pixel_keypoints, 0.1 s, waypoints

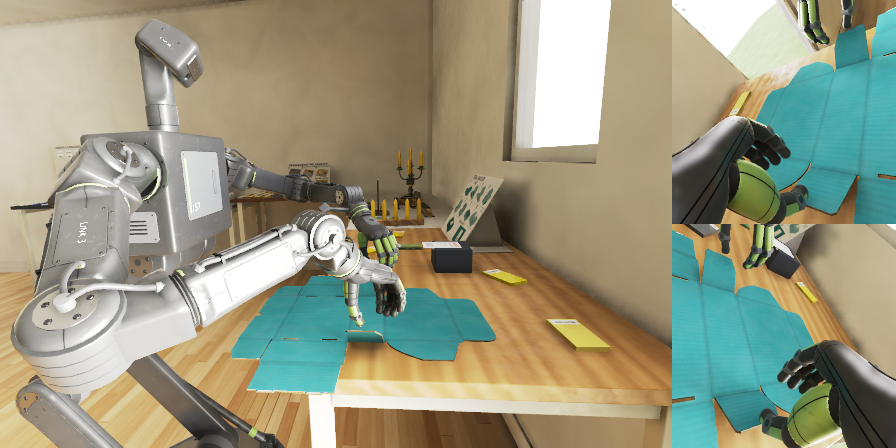R 64 168 640, 14 95 27, 71 -29 64, 37, tips 23 26 123, 21 78 126, 4 78 125, -12 79 122, -27 80 109. L 106 112 933, 13 99 6, -52 2 85, 37, tips 23 -26 123, 21 -78 126, 4 -78 125, -12 -78 122, -27 -80 109. Base. Camera 360, -4 -98 -18

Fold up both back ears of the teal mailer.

R526561470524663476544641472t498499500i500500500m500500500r500500500l500500500 L533499524533562518544565527t497501500i500500500r500500500l500500500 B500500500
